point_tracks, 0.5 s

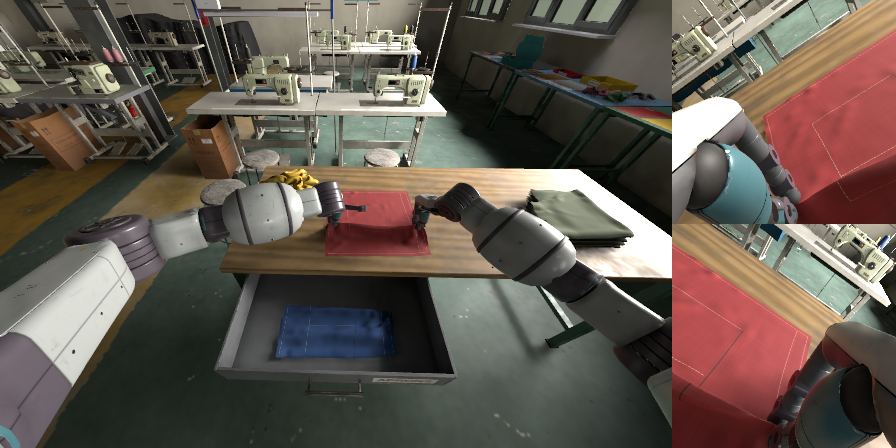R 310 -3 853, 0 65 76, 0 -76 65, 0, tips 21 45 154, 30 62 155, 3 60 154. L -4 -15 850, -1 64 77, 1 77 -63, 0, tips 19 -49 153, 29 -63 155, 3 -60 154. Base. Head 0 45. Camera 1472, 0 -71 -71
0: (426.3, 199.2, 0.762)
1: (417.0, 224.1, 0.847)
2: (415.8, 220.2, 0.860)
3: (0.021, 0.045, 0.154)
4: (0.030, 0.062, 0.155)
5: (0.003, 0.060, 0.154)
10: (334.0, 196.1, 0.757)
11: (333.9, 221.1, 0.844)
12: (333.9, 217.1, 0.856)
13: (0.019, -0.049, 0.153)
14: (0.029, -0.063, 0.155)
15: (0.003, -0.060, 0.154)
base: (0.000, 0.000, 0.000)
head: (0.000, 0.786)

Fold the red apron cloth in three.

0: (426.9, 197.4, 0.758)
1: (417.5, 222.5, 0.844)
2: (416.3, 218.5, 0.857)
3: (0.026, 0.086, 0.135)
4: (0.028, 0.036, 0.142)
5: (0.007, 0.049, 0.148)
10: (334.0, 194.9, 0.754)
11: (333.9, 220.1, 0.841)
12: (333.9, 216.0, 0.854)
13: (0.027, -0.086, 0.135)
14: (0.029, -0.038, 0.142)
15: (0.007, -0.049, 0.147)
